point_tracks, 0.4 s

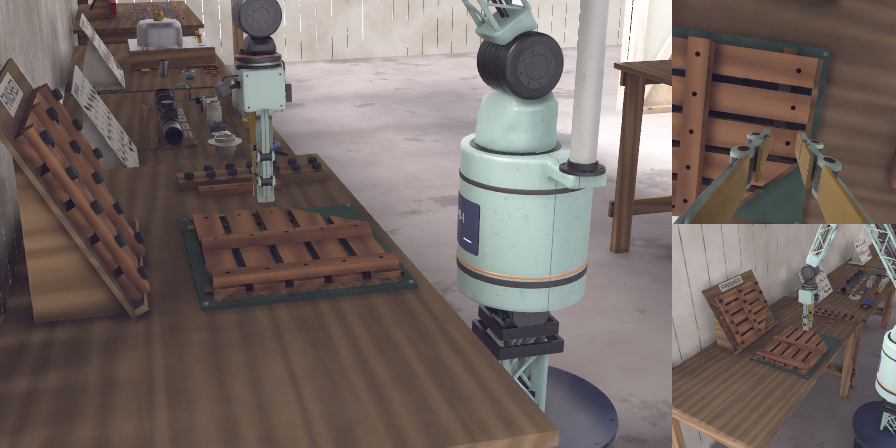R -145 -75 1831, 1 95 31, -24 -30 92, 39. Base. Camera 613, -1 -94 -33
0: (260.0, 126.5, 1.794)
1: (264.8, 189.4, 1.804)
2: (259.8, 181.8, 1.858)
base: (0.000, 0.000, 0.000)

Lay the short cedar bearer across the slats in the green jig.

0: (247.4, 115.7, 1.889)
1: (251.9, 175.5, 1.902)
2: (247.5, 168.1, 1.956)
